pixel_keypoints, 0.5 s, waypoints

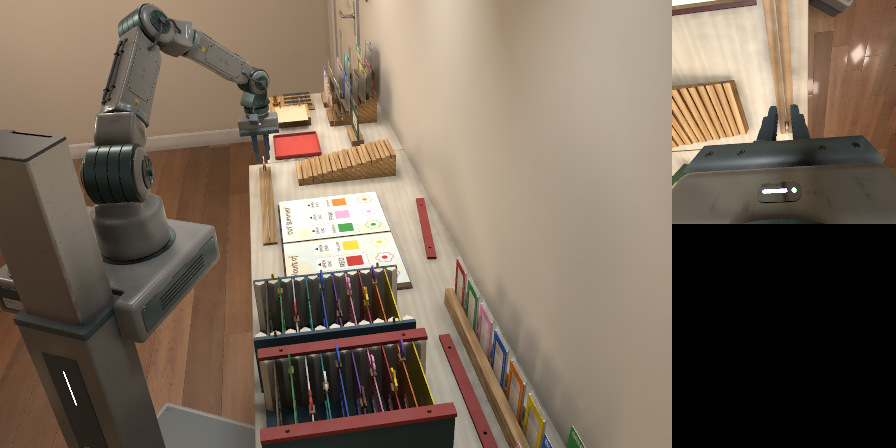R -213 -198 1801, 6 86 51, -99 11 -8, 18. Base. Camera 847, -5 -85 -52

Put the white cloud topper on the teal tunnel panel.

R421341502433399502420401502 B500500500
